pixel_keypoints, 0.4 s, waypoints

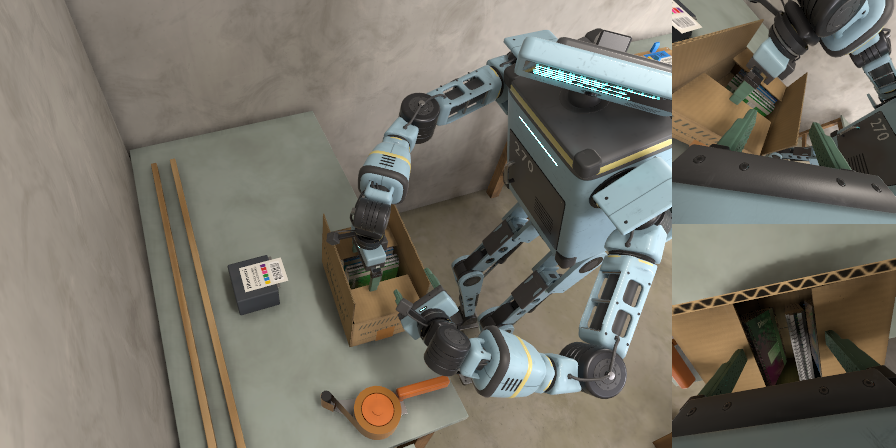R 72 108 1267, -3 60 80, -31 -76 57, 110. L 173 136 1122, -17 -49 86, 78 -60 -19, 74. Base. Camera 1211, 3 -61 -79

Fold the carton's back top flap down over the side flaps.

R531522502536596500518531503 L609630506619566503577579498
